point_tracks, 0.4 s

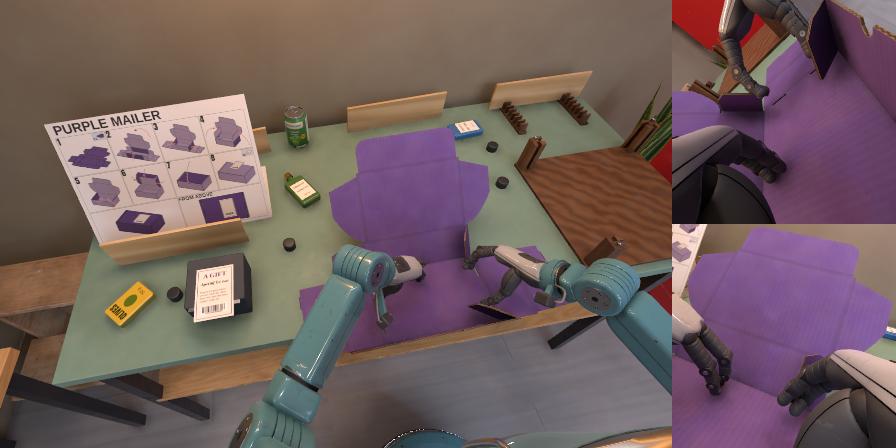R 291 120 721, -46 57 68, -19 -81 55, 69, tips 15 4 124, 21 87 125, 4 88 125. L 135 138 761, 0 52 86, -86 44 -27, 91, tips 15 6 124, 21 -100 125, 5 -101 126. Base. Camera 1517, -4 -59 -81
0: (525.1, 251.3, 0.640)
1: (485.6, 301.5, 0.697)
2: (467.9, 262.3, 0.746)
3: (0.015, 0.004, 0.124)
4: (0.021, 0.087, 0.125)
5: (0.004, 0.088, 0.125)
10: (407.1, 263.5, 0.658)
11: (376.1, 299.5, 0.746)
12: (417.5, 274.3, 0.776)
13: (0.015, 0.006, 0.124)
14: (0.021, -0.100, 0.125)
15: (0.005, -0.101, 0.126)
base: (0.000, 0.000, 0.000)

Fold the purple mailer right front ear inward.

0: (526.3, 251.2, 0.635)
1: (486.4, 301.7, 0.692)
2: (468.6, 262.4, 0.741)
5: (0.004, 0.089, 0.125)
10: (407.9, 266.2, 0.665)
11: (376.0, 302.3, 0.750)
12: (416.9, 277.8, 0.783)
15: (0.004, -0.100, 0.125)
